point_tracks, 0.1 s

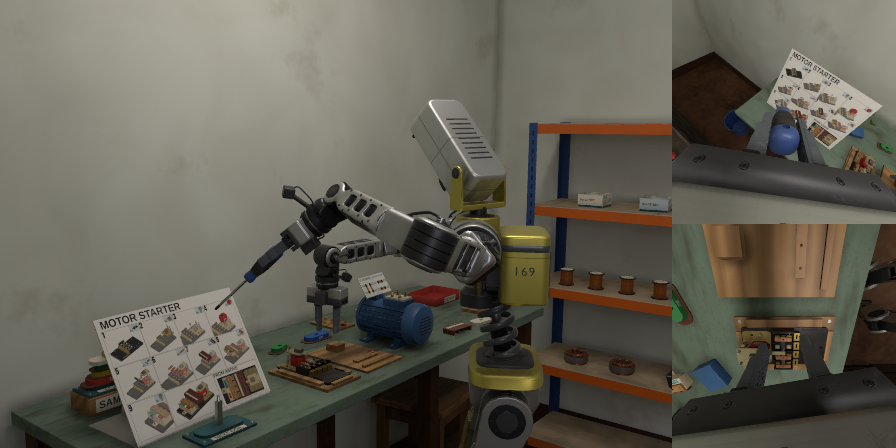R -24 296 2058, 1 99 16, 88 7 -46, 43. L -147 74 1536, -77 59 23, 18 -14 97, 32. Base. Camera 717, 0 -99 -14
0: (326.3, 285.6, 2.040)
1: (317.0, 325.0, 2.073)
2: (336.3, 328.0, 2.044)
10: (308.9, 224.6, 1.508)
11: (269.2, 255.5, 1.562)
12: (262.5, 260.1, 1.511)
base: (0.000, 0.000, 0.000)

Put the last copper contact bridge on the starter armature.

0: (339.1, 281.9, 2.081)
1: (328.7, 321.2, 2.109)
2: (350.1, 323.1, 2.089)
10: (309.0, 224.5, 1.509)
11: (268.7, 255.8, 1.557)
12: (263.1, 259.6, 1.516)
